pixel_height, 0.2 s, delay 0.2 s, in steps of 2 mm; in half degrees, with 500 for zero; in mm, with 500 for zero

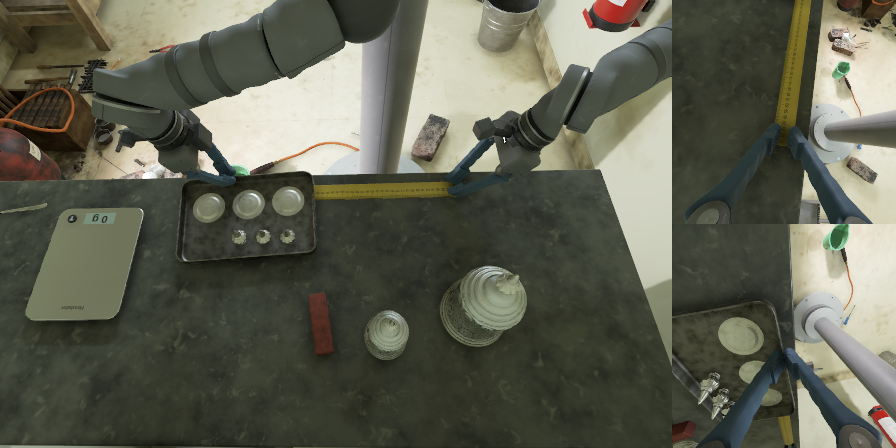R -242 622 416, 24 96 12, -7 -11 99, 2. L 209 643 399, -48 88 0, -1 0 100, 12. Camera 1523, -4 90 44, 100 4 0

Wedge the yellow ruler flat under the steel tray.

R225175451500500500498 L403185438500500500501
